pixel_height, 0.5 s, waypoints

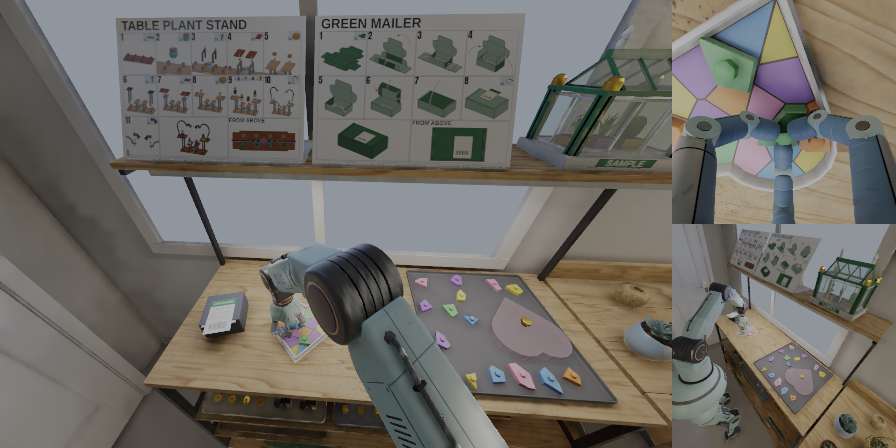R -153 704 406, 0 100 0, -97 0 23, 10, tips 0 -13 131, 12 5 131, -12 6 131. Base. Camera 722, 0 58 81, 100 0 0

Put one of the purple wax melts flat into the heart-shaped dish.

R291319057500505500522t500489501i510506501m491505501 B500500500
